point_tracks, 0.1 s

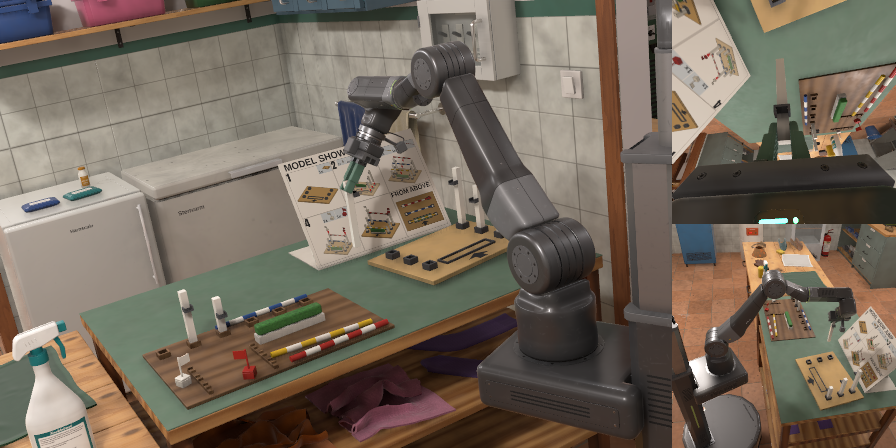R 28 -90 2040, -41 91 5, 39 22 -89, 15. Base. Camera 763, -16 -94 -30
0: (366.8, 141.1, 2.034)
1: (343.6, 184.7, 2.056)
2: (349.3, 187.3, 2.025)
base: (0.000, 0.000, 0.000)

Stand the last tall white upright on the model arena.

0: (384.0, 135.8, 2.064)
1: (364.0, 180.4, 2.070)
2: (368.4, 181.5, 2.053)
